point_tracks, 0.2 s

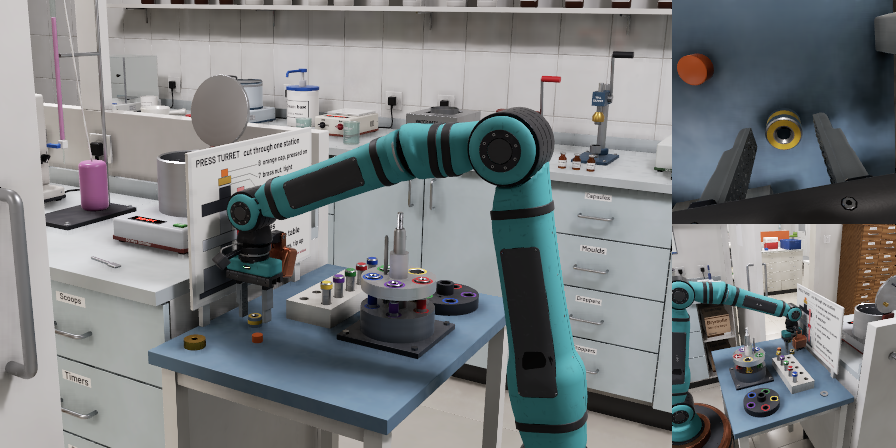R -168 186 1699, -1 97 25, -85 -14 51, 50. Camera 1442, 1 -97 -26
0: (253.0, 257.1, 1.668)
1: (267.6, 315.7, 1.681)
2: (240.7, 309.1, 1.717)

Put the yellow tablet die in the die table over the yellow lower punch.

0: (252.9, 257.1, 1.668)
1: (259.7, 313.8, 1.691)
2: (248.1, 311.0, 1.706)
